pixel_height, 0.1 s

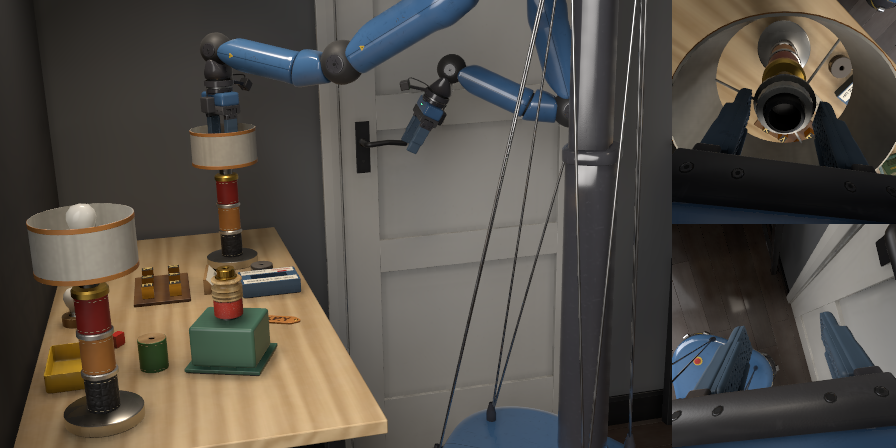R 181 415 2315, -48 87 12, -10 -19 98, 68. L -286 356 2091, 0 100 0, 64 0 -77, 61. Base. Camera 659, -1 26 96, 100 4 0

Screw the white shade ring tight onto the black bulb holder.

R409142244500500500501 L223142303500446500500 B500500500
